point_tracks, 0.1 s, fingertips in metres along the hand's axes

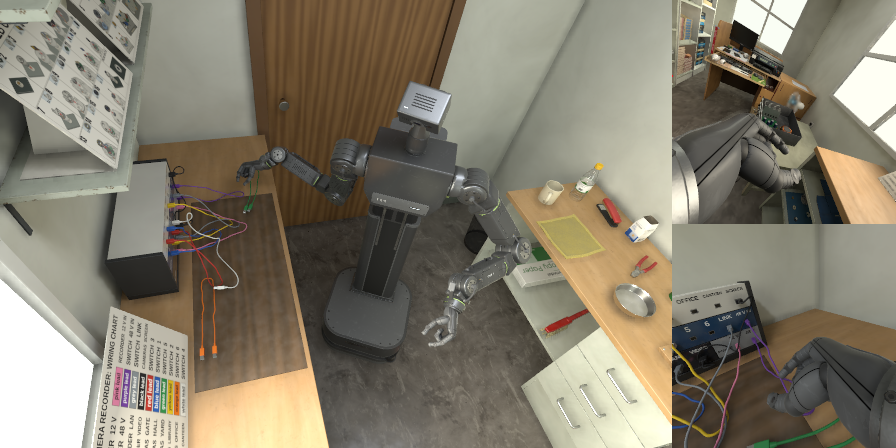R -400 -182 1641, -47 88 5, -83 -46 31, 13, tips 13 21 104, 13 57 106, 5 37 63, -8 34 55, -18 33 50. L 279 342 1159, -89 46 1, -40 -78 48, 13, tips 13 -21 104, 13 -57 105, 5 -36 63, -8 -34 55, -18 -33 50. Base. Camera 1282, 8 -65 -76
0: (253.6, 155.0, 1.635)
1: (243.7, 181.9, 1.636)
2: (237.8, 178.6, 1.646)
3 thumb: (0.013, 0.021, 0.104)
4 index: (0.013, 0.057, 0.106)
5 middle: (0.005, 0.037, 0.063)
6 ring: (-0.008, 0.034, 0.055)
7 little: (-0.018, 0.033, 0.050)
10: (463.6, 318.7, 1.158)
11: (425.1, 332.0, 1.167)
12: (430.8, 342.1, 1.151)
13 thumb: (0.013, -0.021, 0.104)
14 index: (0.013, -0.057, 0.105)
15 middle: (0.005, -0.036, 0.063)
16 ring: (-0.008, -0.034, 0.055)
17 little: (-0.018, -0.033, 0.050)
base: (0.000, 0.000, 0.000)

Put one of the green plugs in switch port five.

0: (251.1, 153.0, 1.647)
1: (248.1, 181.4, 1.653)
2: (240.9, 179.5, 1.657)
5 middle: (0.005, 0.037, 0.062)
7 little: (-0.018, 0.033, 0.049)
10: (463.5, 318.7, 1.158)
11: (425.0, 332.0, 1.167)
12: (430.7, 342.2, 1.151)
15 middle: (0.005, -0.037, 0.062)
17 little: (-0.018, -0.033, 0.049)
